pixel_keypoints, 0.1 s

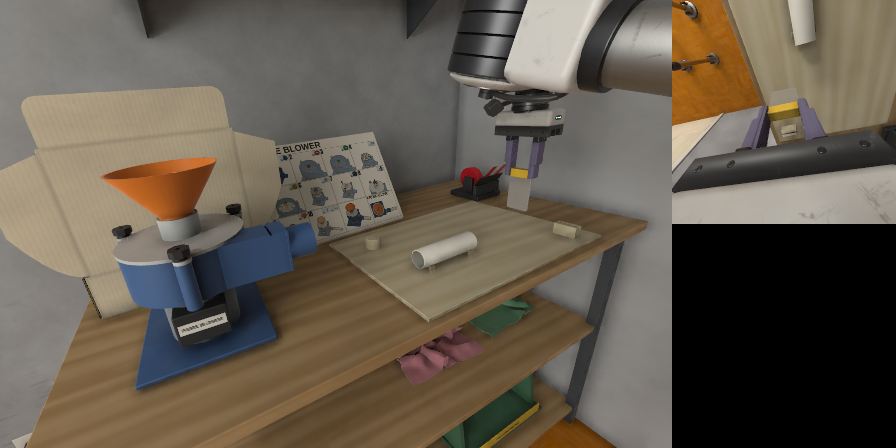R 392 -113 649, 9 93 36, -45 -28 84, 39. Base. Camera 362, -9 -93 -36

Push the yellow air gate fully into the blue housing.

R671326470669419496659417447 B500500500
